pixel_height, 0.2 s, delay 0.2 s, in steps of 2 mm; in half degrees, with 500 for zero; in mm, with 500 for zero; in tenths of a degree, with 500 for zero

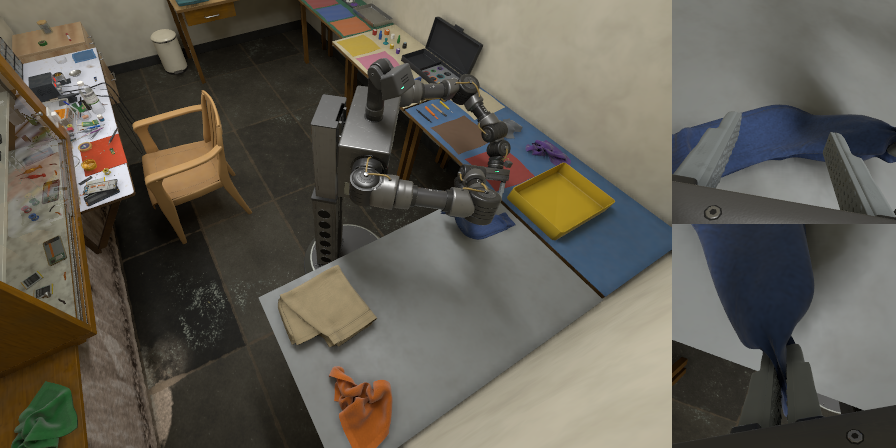R 535 1195 885, 6 99 11, -47 12 -88, 6. L 702 1117 920, -13 60 -79, -99 0 16, 66. Base. Camera 2038, 1 83 56, 100 -1 0

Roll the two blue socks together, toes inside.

R453208438508500495498 L483193460480515506500 B500500500
